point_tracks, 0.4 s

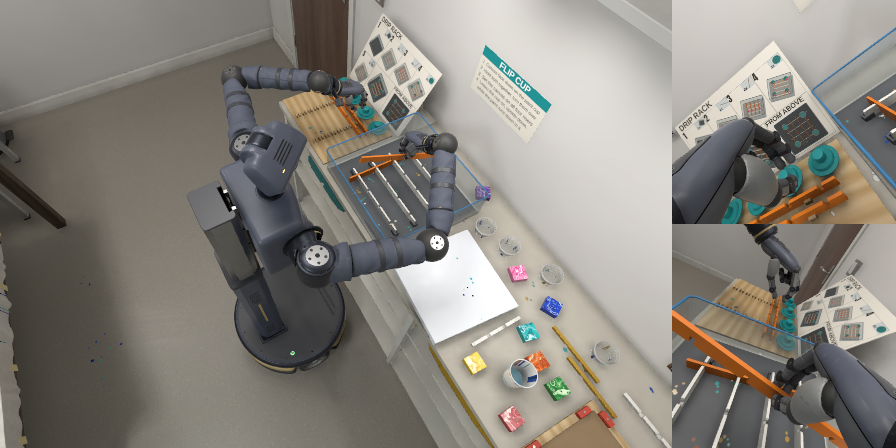R 242 -243 1417, -22 44 87, -27 -89 38, 1, tips 16 39 125, 24 56 126, 7 55 126, -10 42 56, -22 42 51. L 84 -449 1540, 23 40 89, -85 52 -1, 13, tips 15 -33 124, 24 -61 126, 6 -61 125, -10 -40 66, -21 -39 59. Base. Camera 1274, 0 -50 -87
0: (417.7, 132.3, 1.312)
1: (405.0, 156.4, 1.413)
2: (402.9, 151.4, 1.421)
3: (0.016, 0.039, 0.125)
4: (0.024, 0.056, 0.126)
5: (0.007, 0.055, 0.126)
6: (-0.010, 0.042, 0.056)
7: (-0.022, 0.042, 0.051)
10: (350.8, 83.2, 1.433)
11: (353.3, 107.7, 1.539)
12: (360.7, 103.2, 1.540)
13: (0.015, -0.033, 0.124)
14: (0.024, -0.061, 0.126)
15: (0.006, -0.061, 0.125)
16: (-0.010, -0.040, 0.066)
17: (-0.021, -0.039, 0.059)
base: (0.000, 0.000, 0.000)

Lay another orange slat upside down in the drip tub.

0: (405.7, 137.5, 1.350)
1: (401.8, 162.1, 1.450)
2: (398.9, 158.2, 1.459)
3: (0.017, 0.052, 0.120)
4: (0.023, 0.050, 0.124)
5: (0.006, 0.048, 0.123)
6: (-0.010, 0.043, 0.056)
7: (-0.021, 0.041, 0.051)
10: (340.3, 82.7, 1.512)
11: (343.2, 105.5, 1.620)
12: (350.2, 101.3, 1.620)
13: (0.015, -0.034, 0.124)
14: (0.023, -0.060, 0.125)
